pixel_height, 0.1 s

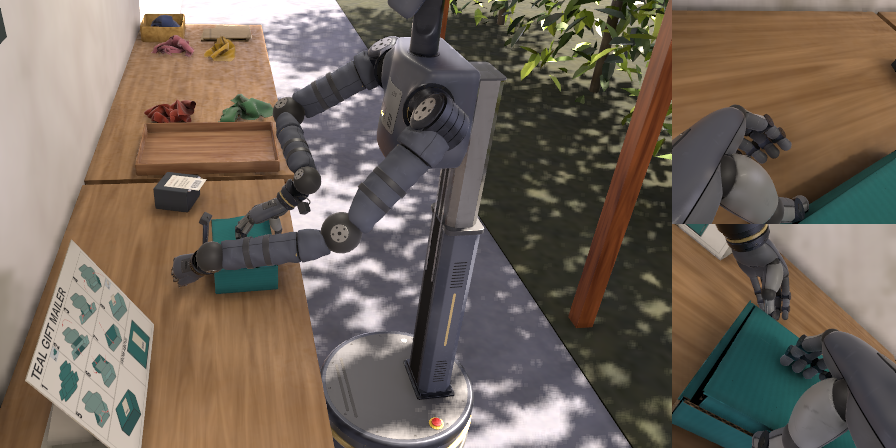R -158 965 1426, -12 99 -2, -98 -12 -18, 75, tips 17 3 124, 21 92 125, 3 93 124, -12 92 121, -27 92 108. L -316 1010 1371, 18 67 72, 97 -22 -4, 50, tips 15 -14 125, 21 -79 125, 3 -79 125, -13 -80 122, -27 -82 110. Base. Camera 1062, 3 53 85, 100 -5 0

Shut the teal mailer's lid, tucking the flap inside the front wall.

R259245091502500486493t501507501i499500500m501499501r500500500l500502500 L198266050500500500506t502507499i500500500r500500500 B500500500
